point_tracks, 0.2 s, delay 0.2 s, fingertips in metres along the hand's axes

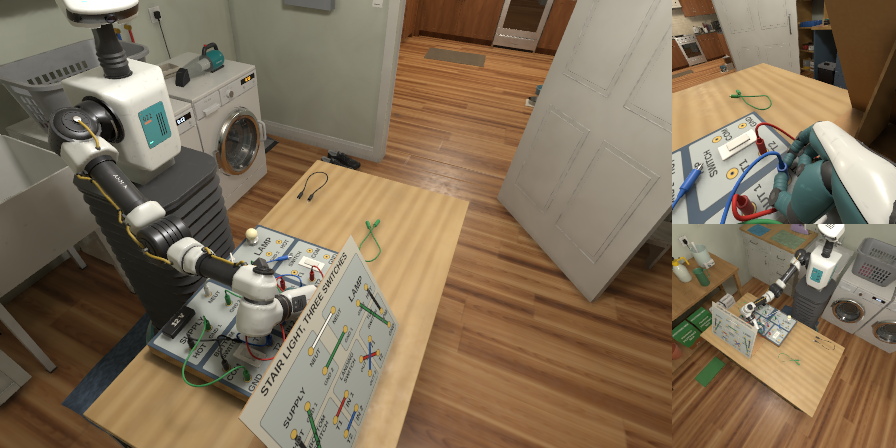R -89 175 958, -14 8 99, 98 -11 15, 1, tips 20 35 106, 18 58 108, 6 44 66, -10 40 58, -21 40 53. Base. Camera 830, 3 -74 -67
0: (303.3, 295.9, 0.839)
1: (296.6, 291.0, 0.956)
2: (304.8, 289.8, 0.959)
3 thumb: (0.020, 0.035, 0.106)
4 index: (0.018, 0.058, 0.108)
5 middle: (0.006, 0.044, 0.066)
6 ring: (-0.010, 0.040, 0.058)
7 little: (-0.021, 0.040, 0.053)
base: (0.000, 0.000, 0.000)

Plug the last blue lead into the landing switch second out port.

0: (302.9, 298.9, 0.848)
1: (296.2, 293.4, 0.965)
2: (303.8, 292.4, 0.968)
3 thumb: (0.020, 0.054, 0.094)
4 index: (0.023, 0.037, 0.095)
5 middle: (0.006, 0.045, 0.063)
6 ring: (-0.011, 0.042, 0.056)
7 little: (-0.021, 0.041, 0.051)
